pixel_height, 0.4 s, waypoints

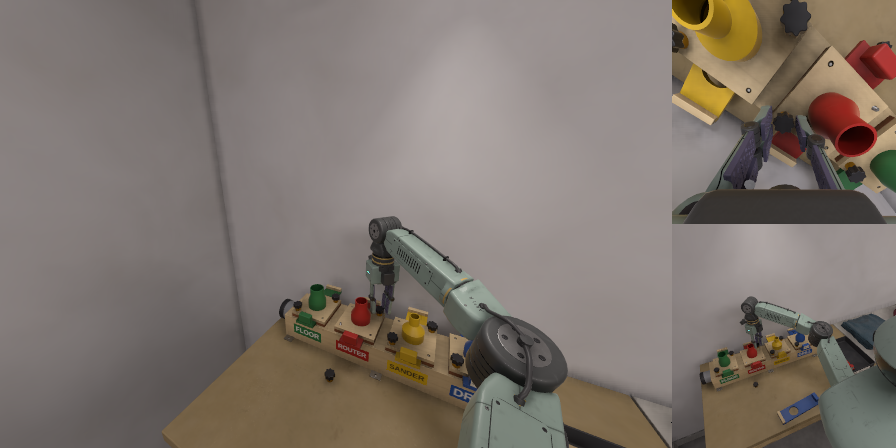R 134 438 580, 0 100 0, -98 0 -22, 30. Base. Camera 570, 0 29 96, 100 0 0

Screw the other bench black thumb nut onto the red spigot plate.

R377304131 B500500500
